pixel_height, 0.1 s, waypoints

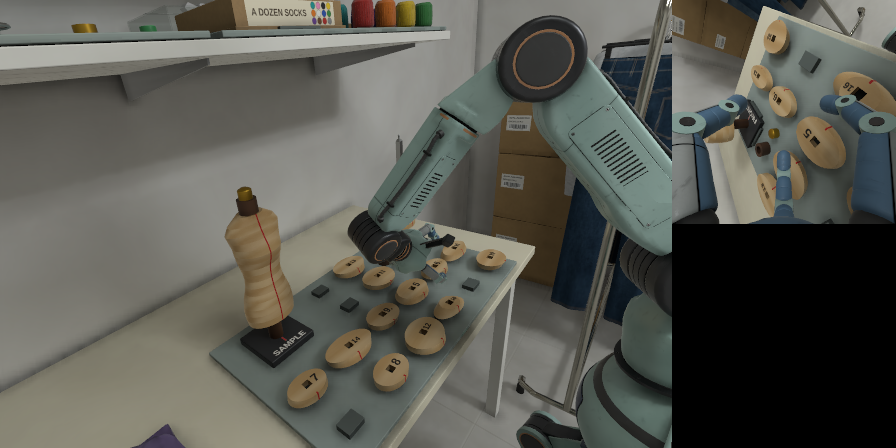R 169 437 713, 52 60 61, -43 80 -41, 86, tips 0 -52 147, 44 25 147, -44 25 147. Base. Camera 569, -4 41 91, 99 10 0

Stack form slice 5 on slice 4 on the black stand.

R416263108516500500501t500499500i500500500m500500500 B500500500
